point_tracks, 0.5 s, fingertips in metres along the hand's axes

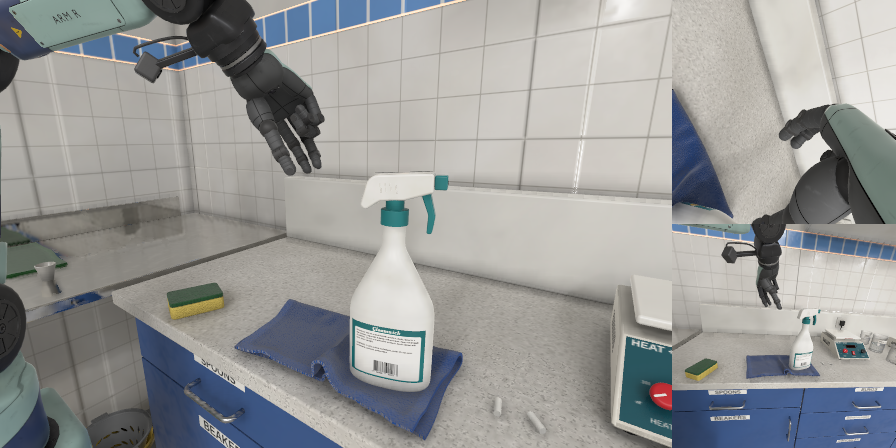R -49 -83 476, 44 89 9, 22 -20 95, 80, tips 15 0 125, 24 94 126, 6 94 125, -10 40 66, -21 39 59. Camera 1202, -1 -97 -23
0: (258.2, 81.0, 0.466)
1: (285.9, 164.1, 0.429)
2: (309.6, 161.3, 0.524)
3 thumb: (0.015, 0.000, 0.125)
4 index: (0.024, 0.094, 0.126)
5 middle: (0.006, 0.094, 0.125)
6 ring: (-0.010, 0.040, 0.066)
7 little: (-0.021, 0.039, 0.059)

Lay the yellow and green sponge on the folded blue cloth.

0: (217.8, 137.9, 0.531)
1: (238.0, 217.3, 0.505)
2: (248.4, 208.6, 0.602)
4 index: (0.024, 0.095, 0.126)
6 ring: (-0.010, 0.040, 0.065)
